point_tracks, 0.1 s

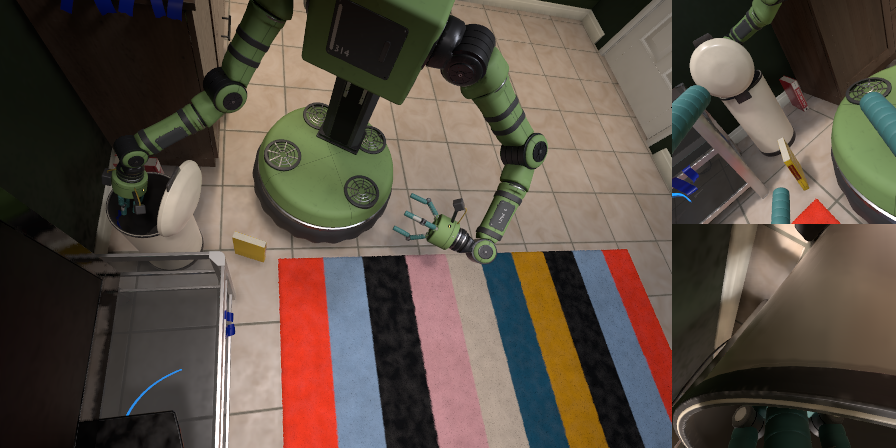R -612 -48 1006, -44 59 68, 37 -58 73, 20. L 178 -33 910, -89 -46 7, 45 -81 39, 102. Camera 1318, 21 -39 -90
0: (129.1, 179.6, 0.924)
1: (122.4, 210.6, 0.991)
2: (133.3, 203.3, 1.021)
10: (442.3, 231.3, 0.902)
11: (409.8, 193.0, 0.934)
12: (393.0, 229.2, 0.886)

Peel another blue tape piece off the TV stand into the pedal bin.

0: (130.8, 178.4, 0.921)
1: (124.0, 209.6, 0.988)
2: (134.9, 202.3, 1.017)
